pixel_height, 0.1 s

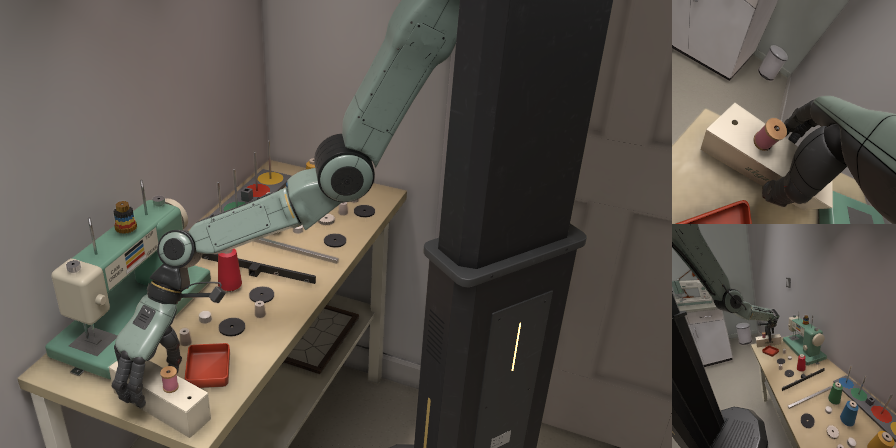R -341 1042 1082, 0 100 0, -57 0 -82, 76, tips 19 9 149, 31 103 150, 8 103 150, -13 48 80. Base. Camera 1102, 0 54 84, 100 0 0

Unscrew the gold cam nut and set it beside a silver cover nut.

R151369092500500500514t500491500i500509500m500509500r500500499 B500500500
